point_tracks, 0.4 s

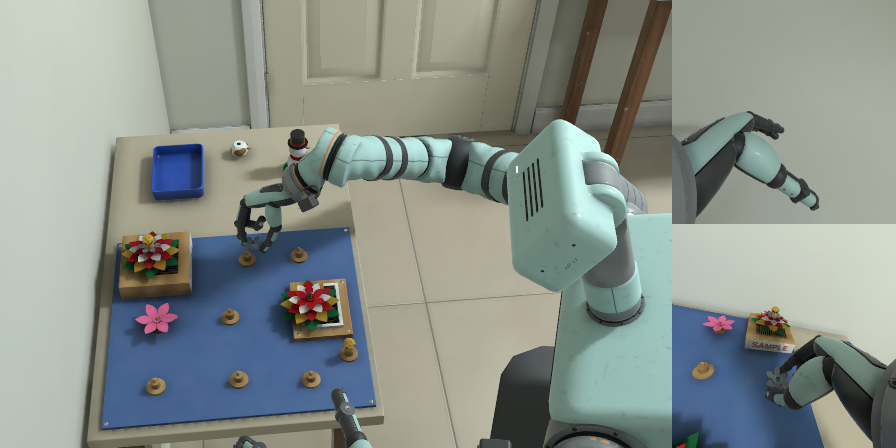R -131 30 1408, -21 89 40, -91 -33 25, 11, tips 13 22 104, 13 54 105, 5 37 59. L -35 169 755, -58 -69 43, 78 -31 55, 81, tips 13 10 103, 18 -89 104, 3 -90 105. Camera 1917, 1 -68 -73
0: (266.0, 172.5, 1.361)
1: (261.2, 245.1, 1.405)
2: (243.9, 238.6, 1.412)
3: (0.013, 0.022, 0.104)
4: (0.013, 0.054, 0.105)
5: (0.005, 0.037, 0.059)
10: (379.5, 541.4, 0.703)
11: (339.7, 397.6, 0.782)
12: (244.7, 449.3, 0.727)
13: (0.013, 0.010, 0.103)
14: (0.018, -0.089, 0.104)
15: (0.003, -0.090, 0.105)

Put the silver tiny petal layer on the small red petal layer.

0: (303.5, 194.7, 1.311)
1: (297.0, 268.7, 1.356)
2: (280.7, 262.7, 1.363)
3: (0.013, 0.024, 0.104)
4: (0.013, 0.052, 0.105)
5: (0.005, 0.037, 0.060)
10: (380.0, 541.9, 0.702)
11: (340.2, 398.0, 0.782)
12: (245.1, 449.7, 0.727)
15: (0.003, -0.089, 0.105)
